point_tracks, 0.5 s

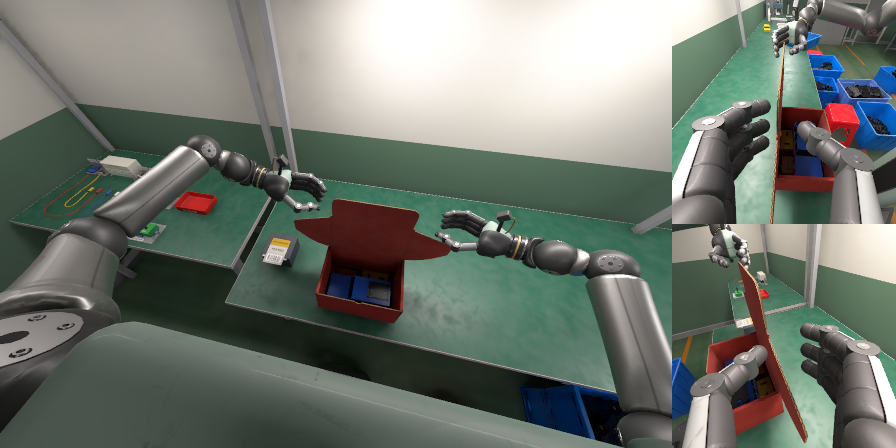R 306 12 627, -81 -28 52, 55 -67 50, 36, tips 0 -28 145, 23 26 146, 0 26 147, -23 26 147. L -54 -69 635, 92 35 16, -20 79 -58, 29, tips 0 24 145, 23 -23 147, 0 -23 146, -23 -23 146. Base. Head 12 52. Camera 1581, 0 -61 -79
0: (494.8, 240.9, 0.564)
1: (441.1, 234.2, 0.613)
2: (447.2, 220.8, 0.641)
3: (0.000, -0.028, 0.145)
4: (0.023, 0.026, 0.146)
5: (0.000, 0.026, 0.147)
6: (-0.023, 0.026, 0.147)
10: (274.9, 182.7, 0.615)
11: (313.6, 205.2, 0.620)
12: (317.9, 192.6, 0.649)
13: (0.000, 0.024, 0.145)
14: (0.023, -0.023, 0.147)
15: (0.000, -0.023, 0.146)
16: (-0.023, -0.023, 0.146)
base: (0.000, 0.000, 0.000)
head: (0.214, 0.908)

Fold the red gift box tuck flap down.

0: (494.8, 240.9, 0.564)
1: (441.1, 234.3, 0.613)
2: (447.3, 220.7, 0.641)
5: (0.000, 0.026, 0.146)
10: (295.1, 188.5, 0.625)
11: (333.3, 210.2, 0.634)
12: (336.7, 196.6, 0.659)
13: (0.000, 0.023, 0.145)
14: (0.023, -0.022, 0.147)
